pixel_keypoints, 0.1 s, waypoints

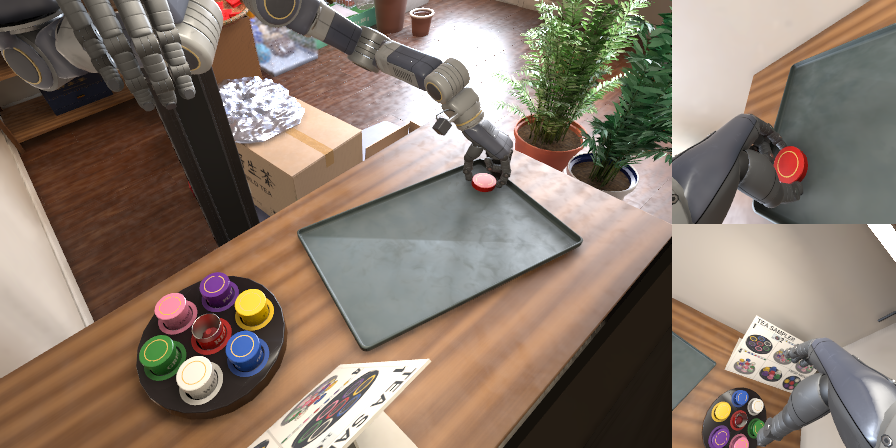R -162 -150 371, 7 68 73, 49 61 -62, 96, tips 15 -12 123, 21 106 124, 4 106 125, -13 107 122, -28 104 102. L 334 -100 892, 10 69 71, -87 -29 40, 33, tips 15 -13 125, 15 -77 125, 6 -44 74, -10 -40 66, -22 -39 59. Base. Camera 624, -8 -68 -73

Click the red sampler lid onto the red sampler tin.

R261087500313229500341296500 L658357491640424488656430496t501482497i502516497m500500497r500500497l501500497 B500500500
